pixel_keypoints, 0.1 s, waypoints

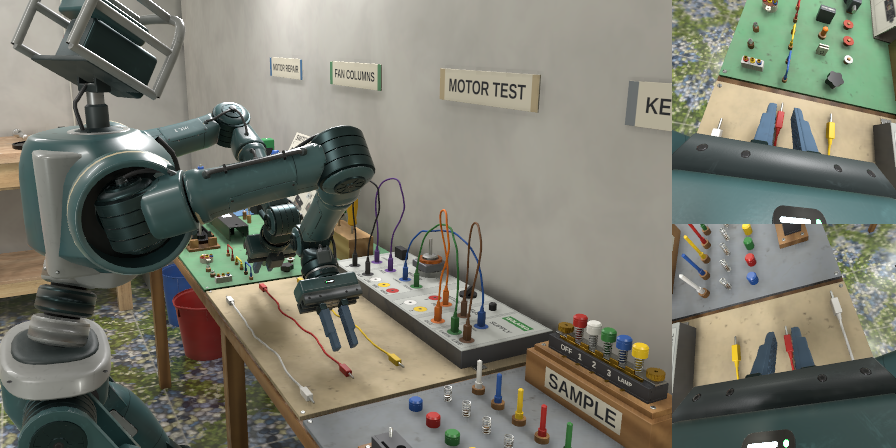R 14 206 1199, 30 85 -43, -91 12 -39, 22. L -169 98 1591, -28 51 81, 91 -12 39, 22. Base. Camera 572, -1 -96 -26

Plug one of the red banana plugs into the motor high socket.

R487595502518682504496690503 L437534503435570503418574503 B500500500
